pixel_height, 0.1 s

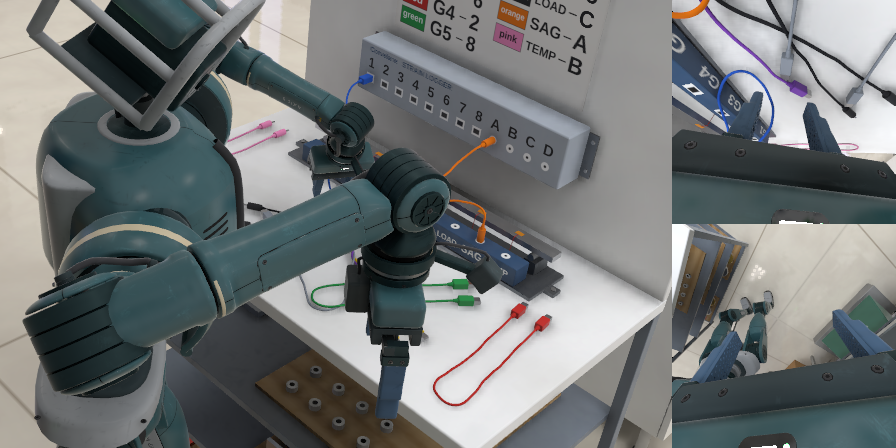R 104 679 749, 0 100 0, 5 0 -100, 110. L 79 1012 1598, -9 91 41, -96 2 -26, 50. Base. Camera 1090, 5 56 82, 100 -8 0

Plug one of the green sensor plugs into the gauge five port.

R381363412 L345192087503522500500 B500500500
